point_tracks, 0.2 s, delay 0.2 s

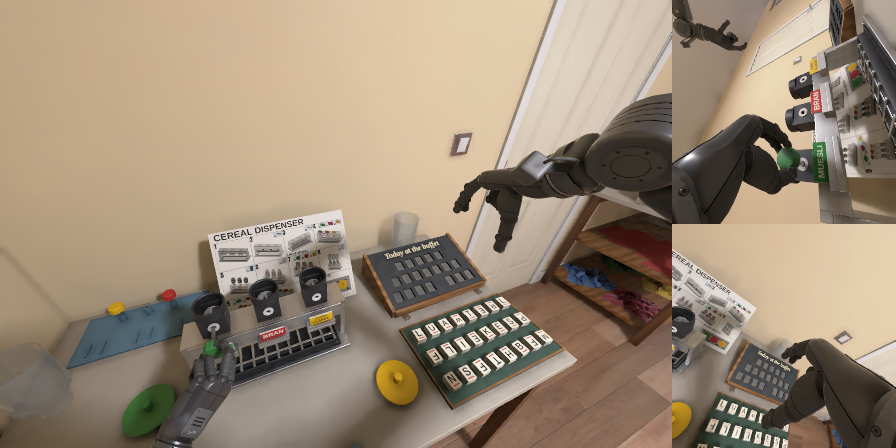R 257 0 444, -2 74 67, -24 -66 71, 89, tips 15 -6 125, 24 98 126, 6 99 126, -10 40 66, -22 39 59. L -252 264 505, -36 -49 79, -83 56 -2, 26, tips 15 -26 124, 24 -67 125, 6 -67 125, -11 -43 56, -22 -42 51. Base. Head 8 32. Camera 678, 0 -84 -54
0: (512.4, 162.3, 0.363)
1: (500.2, 244.8, 0.405)
2: (460.3, 204.4, 0.483)
3: (0.015, -0.006, 0.125)
4: (0.024, 0.098, 0.126)
5: (0.006, 0.099, 0.126)
6: (-0.010, 0.040, 0.066)
7: (-0.022, 0.039, 0.059)
10: (209.0, 418.2, 0.410)
11: (202.1, 358.9, 0.504)
12: (221.1, 345.9, 0.505)
13: (0.015, -0.026, 0.124)
14: (0.024, -0.067, 0.125)
15: (0.006, -0.067, 0.125)
16: (-0.011, -0.043, 0.056)
17: (-0.022, -0.042, 0.051)
base: (0.000, 0.000, 0.000)
head: (0.132, 0.555)

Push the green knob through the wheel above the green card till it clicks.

0: (512.3, 162.3, 0.363)
1: (500.2, 244.8, 0.405)
2: (460.2, 204.4, 0.483)
4: (0.024, 0.099, 0.126)
5: (0.006, 0.100, 0.126)
6: (-0.010, 0.041, 0.066)
7: (-0.021, 0.039, 0.059)
10: (209.1, 409.0, 0.420)
11: (205.2, 350.6, 0.515)
12: (217.9, 341.9, 0.516)
13: (0.018, -0.055, 0.113)
14: (0.021, -0.050, 0.119)
15: (0.005, -0.051, 0.119)
16: (-0.010, -0.043, 0.056)
